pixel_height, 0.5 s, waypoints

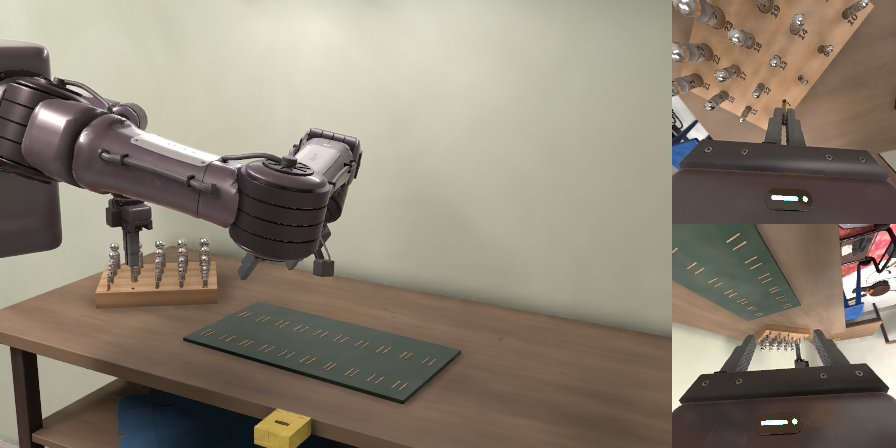R -104 399 1236, -43 71 56, -79 0 -61, 80. L -410 492 1556, -1 100 0, 61 0 -79, 6. Base. Camera 586, 0 25 97, 100 -2 0

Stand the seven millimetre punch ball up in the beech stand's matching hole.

R267266187 L131261089500500500494 B500500500
